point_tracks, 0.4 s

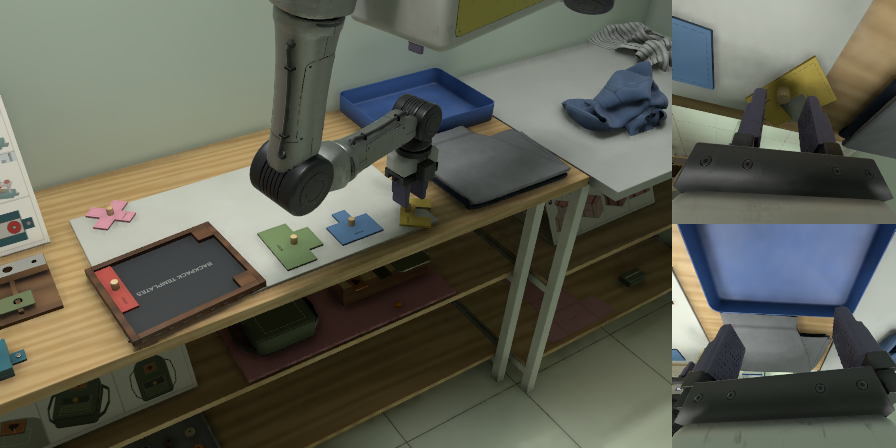R 221 -428 1590, -1 80 60, 71 -42 56, 94. L 147 -60 1364, -1 79 61, 77 -38 51, 36. Base. Camera 826, 1 -80 -60
0: (434.5, -11.5, 1.518)
1: (413.8, 46.7, 1.558)
2: (444.7, 33.7, 1.622)
10: (413.0, 141.4, 1.291)
11: (418.2, 188.3, 1.378)
12: (398.2, 198.4, 1.349)
base: (0.000, 0.000, 0.000)

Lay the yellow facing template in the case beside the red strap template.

10: (412.7, 145.5, 1.297)
11: (417.9, 192.3, 1.384)
12: (398.0, 202.3, 1.355)
